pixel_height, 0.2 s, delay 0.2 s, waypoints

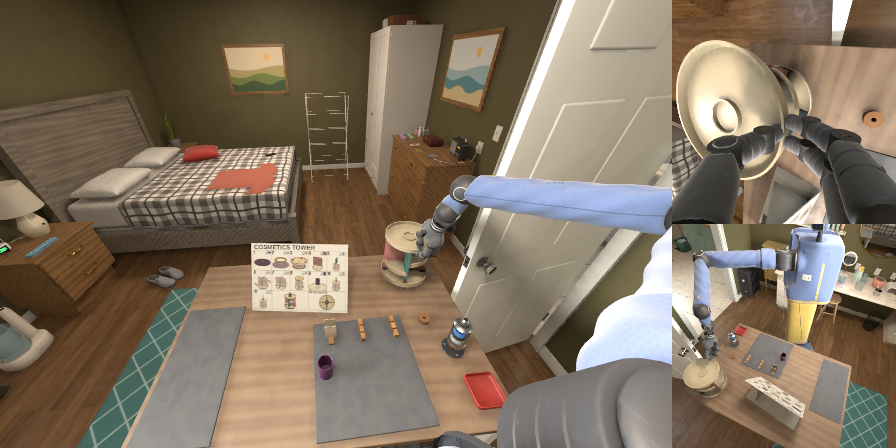R 345 669 777, -7 93 37, 16 37 -91, 0, tips 0 -10 176, 15 9 177, -15 9 177. Head -26 34. Camera 918, -1 56 83, 100 2 0

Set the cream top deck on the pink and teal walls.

R420249247501500500500t500526486i500479489m500479490
